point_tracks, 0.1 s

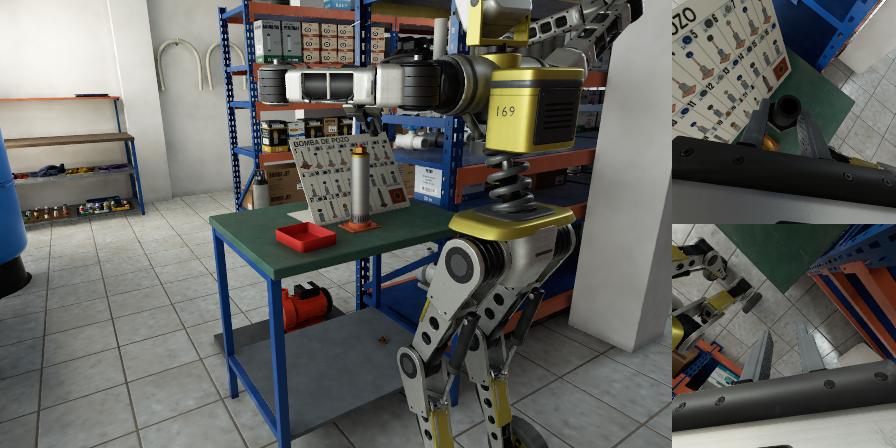R 489 -337 1350, -10 95 30, 2 -30 95, 28. L 116 -296 1337, 36 48 80, 87 13 -47, 32. Base. Camera 426, -2 -95 -30
0: (500.4, 73.9, 1.314)
1: (494.9, 115.0, 1.327)
2: (489.8, 114.1, 1.373)
10: (360.8, 99.1, 1.240)
11: (380.6, 126.9, 1.324)
12: (365.2, 126.4, 1.349)
base: (0.000, 0.000, 0.000)

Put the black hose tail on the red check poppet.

0: (500.4, 73.8, 1.314)
1: (494.9, 114.9, 1.327)
2: (489.8, 114.0, 1.373)
10: (349.9, 100.2, 1.218)
11: (369.5, 128.5, 1.304)
12: (355.8, 128.0, 1.325)
